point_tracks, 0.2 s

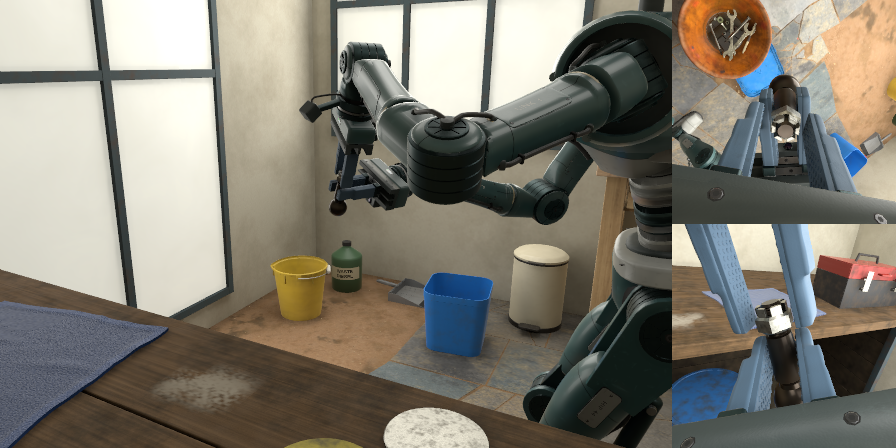R 7 -63 1011, -85 16 -50, -49 -58 66, 20. L 14 -89 991, -14 79 60, -22 -62 75, 33. Camera 382, -1 -96 -28
0: (391.1, 180.9, 1.070)
1: (344.0, 194.6, 0.998)
2: (333.4, 183.0, 1.024)
10: (353.6, 112.9, 0.919)
11: (339.4, 165.5, 1.011)
12: (346.3, 181.6, 0.971)

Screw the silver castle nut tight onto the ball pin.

0: (391.3, 180.6, 1.070)
1: (341.5, 191.3, 1.004)
2: (336.1, 185.5, 1.017)
10: (353.9, 112.8, 0.920)
11: (333.1, 166.4, 1.005)
12: (352.7, 180.5, 0.977)
